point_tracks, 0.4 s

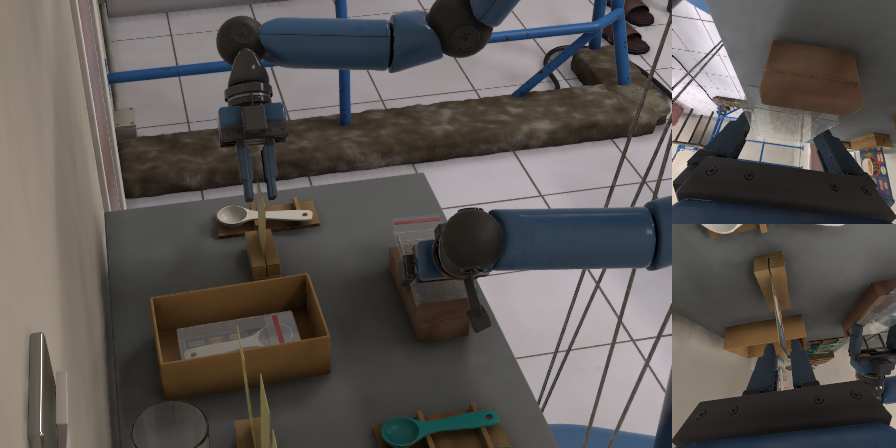R -108 -46 1592, 13 98 -15, 98 -10 17, 22. L 144 66 1557, -9 21 97, -99 9 -11, 88. Base. Camera 1025, -1 -81 -59
0: (249.5, 109.2, 1.610)
1: (244.7, 191.9, 1.588)
2: (273.9, 189.0, 1.596)
10: (454.8, 255.0, 1.440)
11: (400.0, 274.5, 1.551)
12: (476.3, 266.9, 1.562)
base: (0.000, 0.000, 0.000)

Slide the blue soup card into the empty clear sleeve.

0: (249.5, 109.0, 1.610)
1: (252.4, 191.0, 1.590)
2: (266.3, 189.6, 1.594)
10: (455.3, 254.2, 1.440)
11: (403.5, 273.5, 1.551)
12: (473.8, 266.5, 1.562)
